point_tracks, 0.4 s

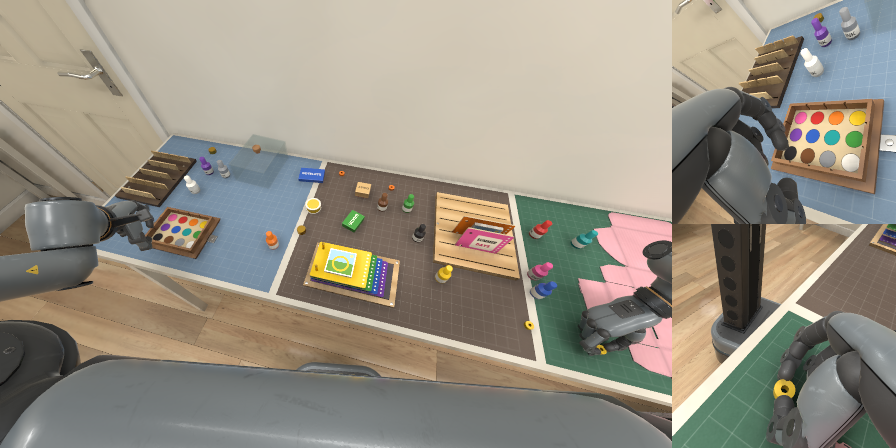R 589 284 569, 7 86 51, -99 2 10, 5, tips 17 30 107, 25 60 108, 6 44 66, -13 41 58. L -440 25 596, 1 57 82, 47 73 -50, 15, tips 18 -24 107, 26 -68 109, 6 -44 75, -13 -40 66. Base. Head 4 56. Camera 640, 0 -56 -83
0: (624.1, 313.2, 0.508)
1: (602.8, 349.2, 0.568)
2: (590.5, 348.9, 0.571)
3: (0.017, 0.030, 0.107)
4: (0.025, 0.060, 0.108)
5: (0.006, 0.044, 0.066)
6: (-0.013, 0.041, 0.058)
10: (110.4, 201.4, 0.497)
11: (148.7, 239.5, 0.587)
12: (147.2, 228.3, 0.605)
13: (0.018, -0.024, 0.107)
14: (0.026, -0.068, 0.109)
15: (0.006, -0.044, 0.075)
16: (-0.013, -0.040, 0.066)
base: (0.000, 0.000, 0.000)
head: (0.068, 0.977)

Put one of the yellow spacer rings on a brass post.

0: (582.2, 290.5, 0.500)
1: (566.2, 328.4, 0.562)
2: (555.9, 329.2, 0.563)
3: (0.018, 0.032, 0.107)
4: (0.025, 0.058, 0.107)
5: (0.006, 0.044, 0.067)
6: (-0.013, 0.042, 0.060)
10: (110.0, 201.6, 0.497)
11: (148.4, 239.7, 0.587)
12: (146.9, 228.4, 0.605)
